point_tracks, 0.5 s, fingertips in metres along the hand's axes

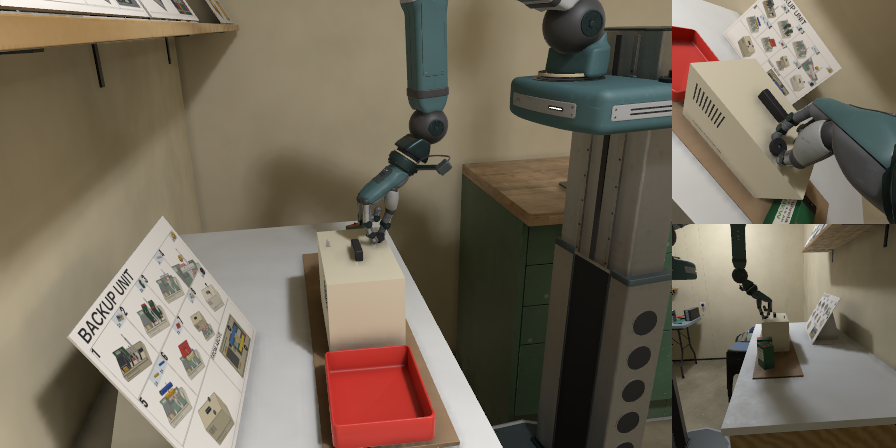R 85 20 1093, 4 93 37, -95 15 -27, 1, tips 3 36 124, 27 60 126, 7 44 69. Camera 587, -5 -94 -35
0: (376.7, 175.9, 1.049)
1: (382.2, 232.2, 1.096)
2: (372.4, 233.8, 1.090)
3 thumb: (0.003, 0.036, 0.124)
4 index: (0.027, 0.060, 0.126)
5 middle: (0.007, 0.044, 0.069)

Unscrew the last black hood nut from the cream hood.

0: (376.5, 176.0, 1.050)
1: (384.8, 231.8, 1.099)
2: (369.4, 234.3, 1.089)
3 thumb: (0.007, 0.026, 0.124)
4 index: (0.022, 0.068, 0.126)
